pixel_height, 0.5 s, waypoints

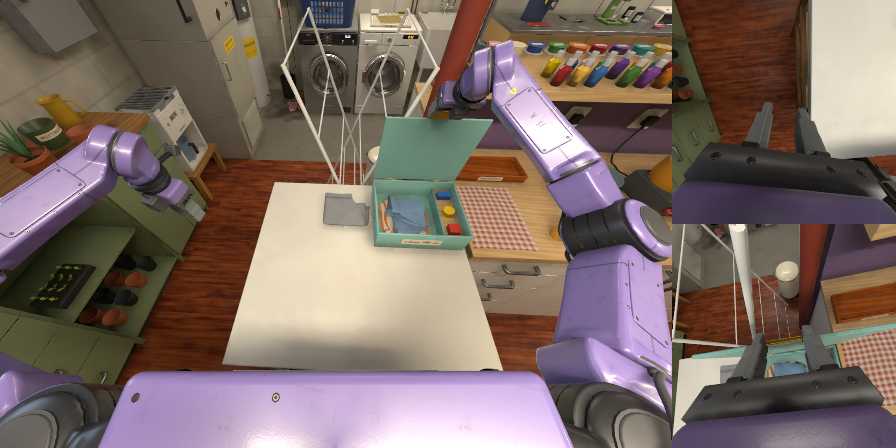R 296 331 611, 3 73 68, 100 0 -5, 50. L -373 459 357, 4 99 13, 95 0 -31, 33. Base. Head 0 55. Camera 687, 0 82 57, 100 0 0

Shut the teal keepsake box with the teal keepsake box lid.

R444122351500500500494 L191212229500500500500 B500500500 E501500
